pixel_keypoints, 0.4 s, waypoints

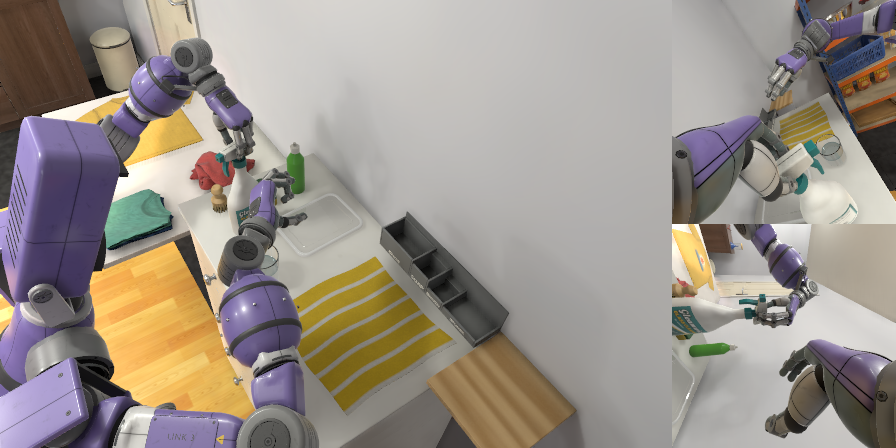R -85 -49 992, 64 -13 76, -40 -90 18, 60, tips 15 9 125, 24 84 126, 6 85 125, -10 40 67. L -225 -169 1127, 6 72 69, -77 -41 49, 18, tips 15 -27 124, 24 -61 125, 6 -60 125, -10 -42 56. Base. Camera 1955, 2 -67 -74

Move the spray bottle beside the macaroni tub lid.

R411471499465491499449434500t500500500i500500500m500500500r500500500 L390318498398386495405390501t503469488i497515494m499516492r500500500 B506499491
